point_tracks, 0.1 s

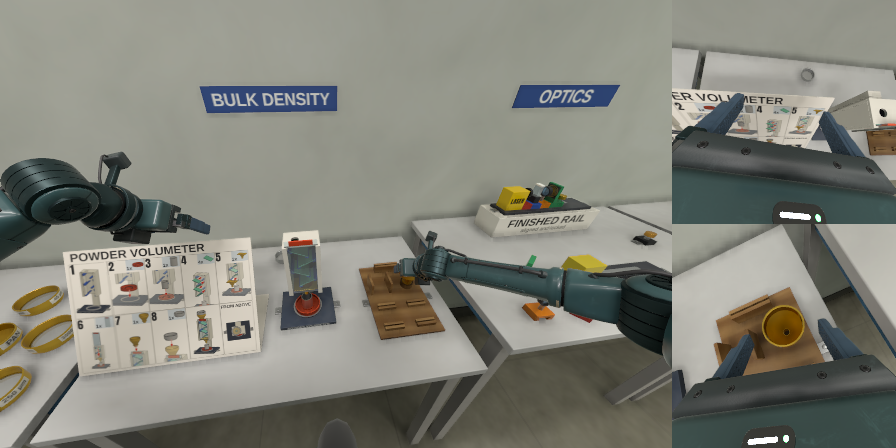R 242 148 710, 6 27 96, 100 3 -7, 90. L -334 9 470, 1 22 97, 100 2 -1, 106. Base. Camera 606, 0 -84 -54
0: (423.5, 266.6, 0.595)
1: (393.6, 268.8, 0.714)
2: (429.2, 270.4, 0.706)
10: (122.9, 211.4, 0.353)
11: (205.9, 227.8, 0.469)
12: (146.4, 226.3, 0.471)
base: (0.000, 0.000, 0.000)

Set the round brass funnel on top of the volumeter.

0: (421.0, 266.9, 0.609)
1: (392.1, 269.1, 0.728)
2: (427.0, 270.7, 0.721)
10: (122.9, 211.3, 0.353)
11: (205.9, 227.8, 0.469)
12: (146.3, 226.3, 0.471)
